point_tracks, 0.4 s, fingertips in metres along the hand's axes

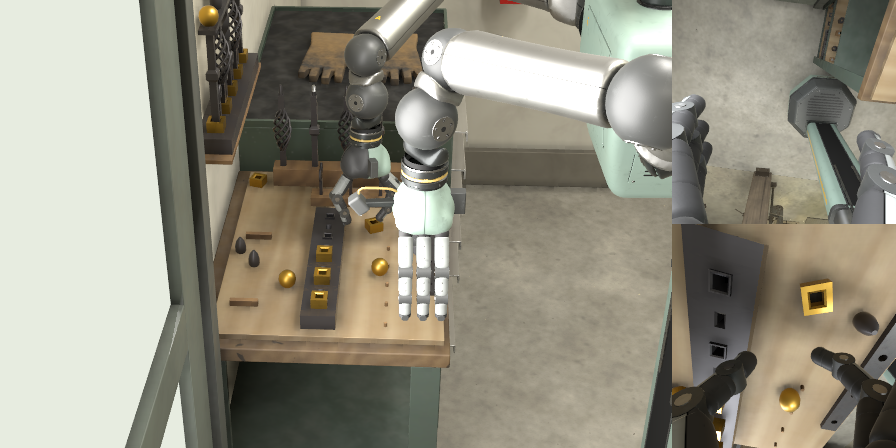R 52 -17 2114, -1 90 44, 96 -11 25, 47, tips 0 -33 145, 23 103 129, 0 32 146, -23 101 131. L 113 69 1495, 1 85 52, 3 -52 85, 126, tips 0 76 145, 23 -74 147, 0 -74 147, -23 -74 147. Base. Camera 2025, -1 -85 -52
0: (364.3, 155.1, 2.062)
1: (345.6, 215.8, 2.106)
2: (379.8, 212.2, 2.122)
3 thumb: (0.000, -0.033, 0.145)
4 index: (0.023, 0.103, 0.129)
5 middle: (0.000, 0.032, 0.146)
6 ring: (-0.023, 0.101, 0.131)
10: (422.7, 197.0, 1.432)
11: (418.1, 245.2, 1.557)
12: (422.0, 306.8, 1.433)
13 thumb: (0.000, 0.076, 0.145)
14 index: (0.023, -0.074, 0.147)
15 middle: (0.000, -0.074, 0.147)
16 ring: (-0.023, -0.074, 0.147)
base: (0.000, 0.000, 0.000)

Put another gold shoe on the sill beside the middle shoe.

0: (374.6, 149.3, 2.097)
1: (357.3, 208.1, 2.148)
2: (389.8, 201.6, 2.169)
3 thumb: (0.000, -0.034, 0.144)
4 index: (0.023, 0.102, 0.129)
5 middle: (0.000, 0.033, 0.146)
6 ring: (-0.023, 0.103, 0.128)
10: (422.6, 197.0, 1.432)
11: (418.0, 245.1, 1.557)
12: (422.0, 306.8, 1.433)
